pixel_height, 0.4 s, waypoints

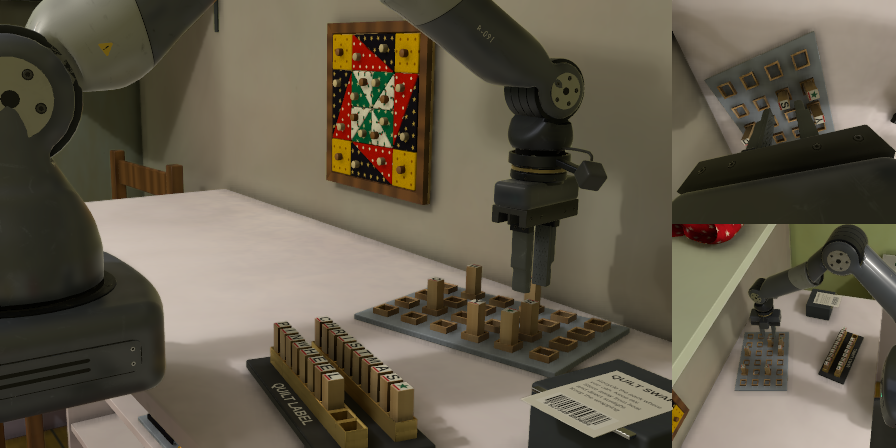R 236 268 927, 0 100 0, -72 0 -69, 32. Base. Camera 351, 0 21 98, 100 -1 0

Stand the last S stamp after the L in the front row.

R529306047500500500500 B500500500
